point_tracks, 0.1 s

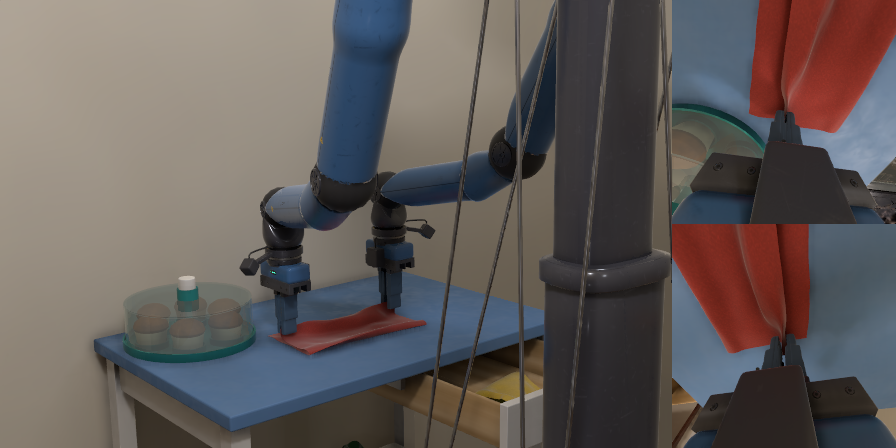R 109 153 1973, 4 98 20, -60 -14 79, 9. L -90 189 1827, 3 98 20, 61 14 -78, 2. Base. Camera 1401, -3 -98 -20
0: (388.2, 241.3, 1.949)
1: (394.6, 301.5, 1.961)
2: (385.1, 298.6, 1.985)
10: (283.5, 262.3, 1.803)
11: (289.5, 326.8, 1.818)
12: (282.6, 324.0, 1.836)
base: (0.000, 0.000, 0.000)

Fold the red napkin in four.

0: (387.8, 243.2, 1.952)
1: (393.9, 303.3, 1.965)
2: (384.8, 300.4, 1.987)
10: (282.9, 265.0, 1.805)
11: (289.2, 329.5, 1.820)
12: (281.5, 326.4, 1.839)
